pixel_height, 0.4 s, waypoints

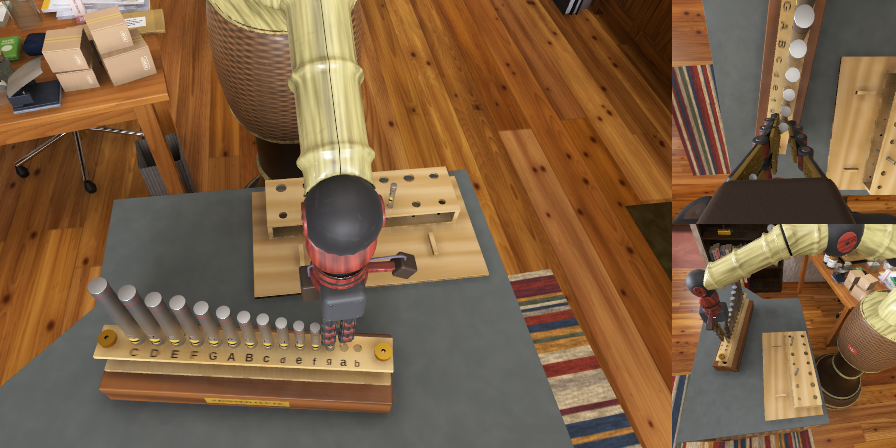R 13 663 290, -1 100 0, -16 0 99, 13. Camera 860, 2 81 59, 100 -2 0

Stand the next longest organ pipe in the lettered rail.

R334329189500500500513
